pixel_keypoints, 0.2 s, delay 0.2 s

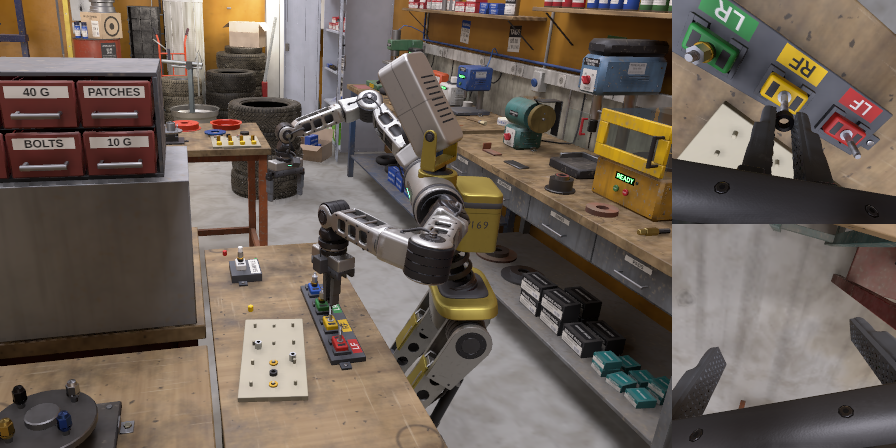R -170 -99 1958, -4 93 36, -76 21 -62, 110. L -11 173 1379, -4 93 36, 57 32 -76, 16. Base. Camera 757, 4 -93 -36

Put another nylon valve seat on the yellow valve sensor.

L496555507496626512492620503 B500500500
